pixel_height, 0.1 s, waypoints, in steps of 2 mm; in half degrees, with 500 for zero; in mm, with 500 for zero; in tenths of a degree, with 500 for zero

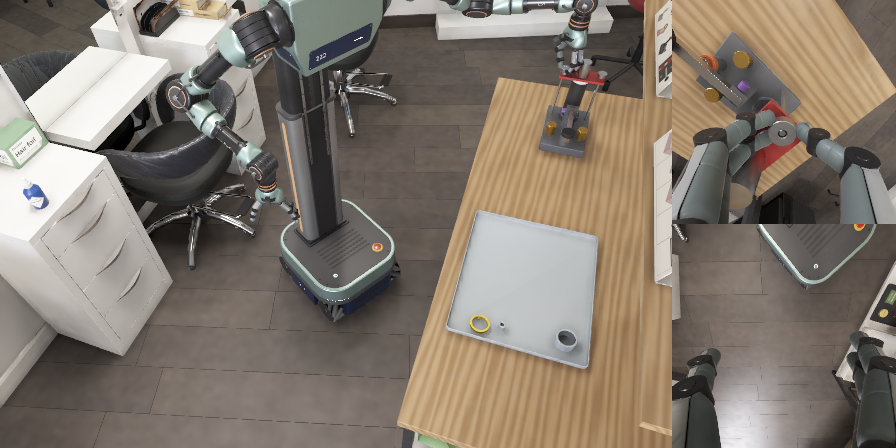R -285 1312 1139, 0 100 0, 100 0 -4, 126, tips 0 -75 146, 12 74 147, -12 74 147. L 699 1060 1530, -1 100 0, -36 0 93, 21, tips 0 20 145, 12 -17 146, -12 -18 146. Base. Camera 2129, -5 77 64, 100 6 0

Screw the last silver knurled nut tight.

R274216408t500500500i500500500m500500500 L564066535500507500483t500486495i500509497m500511497 B500500500
